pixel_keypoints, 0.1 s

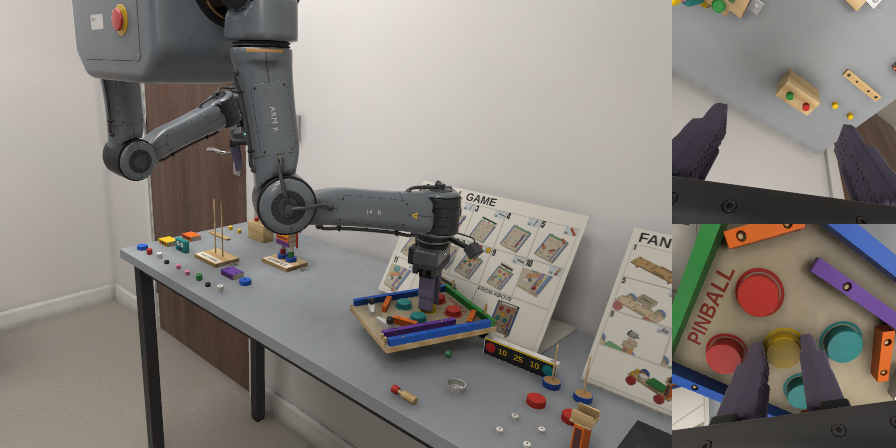R 192 158 1102, -1 95 30, -46 26 -85, 30. L -235 -166 1544, 7 88 47, -94 -9 32, 94. Base. Camera 536, 3 -96 -28

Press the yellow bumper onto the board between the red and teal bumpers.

R626540469625618467617629472 L412354500
